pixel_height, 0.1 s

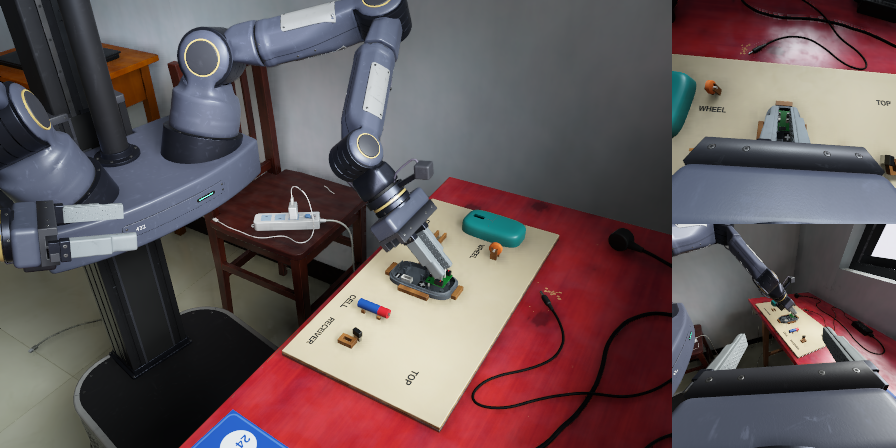R -296 416 633, 89 21 41, 45 -19 -88, 110. L 138 605 764, 58 72 -39, -56 0 -83, 15. Camera 661, -3 56 83, 100 5 0

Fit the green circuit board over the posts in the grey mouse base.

L439267053500500500494
